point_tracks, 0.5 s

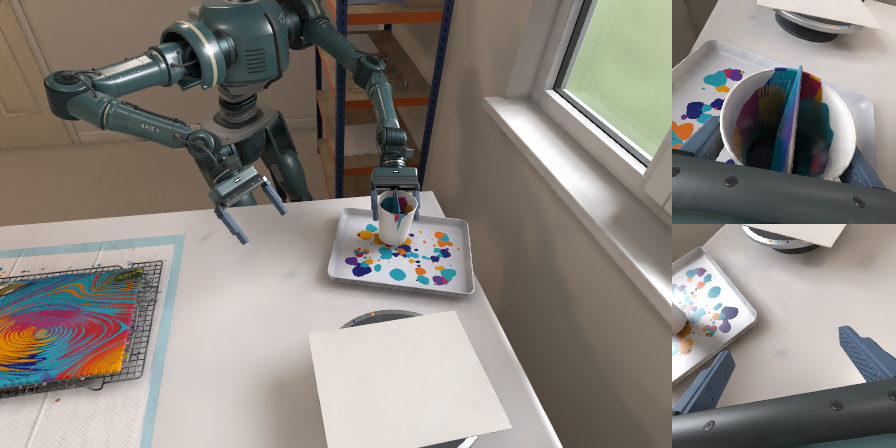R -159 -1 950, 59 80 11, -61 53 -59, 110. L 149 -21 1074, 1 96 -29, -100 0 -2, 90. Camera 1634, 1 -75 -66
0: (228.7, 177.9, 0.937)
1: (282.5, 207.6, 0.988)
2: (240.5, 238.8, 0.911)
10: (392.8, 169.8, 1.109)
11: (372.8, 214.6, 1.073)
12: (417.3, 214.4, 1.075)

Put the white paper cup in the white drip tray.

0: (228.6, 177.9, 0.937)
1: (282.4, 207.5, 0.988)
2: (240.4, 238.7, 0.911)
10: (392.3, 171.3, 1.112)
11: (372.8, 216.1, 1.076)
12: (416.5, 215.8, 1.078)
